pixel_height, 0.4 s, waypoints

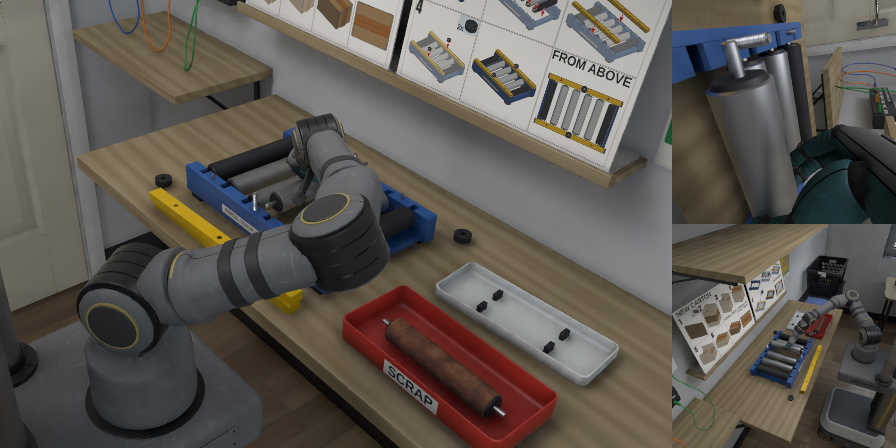R 8 678 1120, 44 82 38, -66 0 76, 32, tips 13 18 105, 18 62 105, 4 63 105. Base. Camera 766, 3 56 83, 100 -5 0

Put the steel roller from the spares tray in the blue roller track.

R318186081500501499485t501522494i499485496m500493498 B500500500
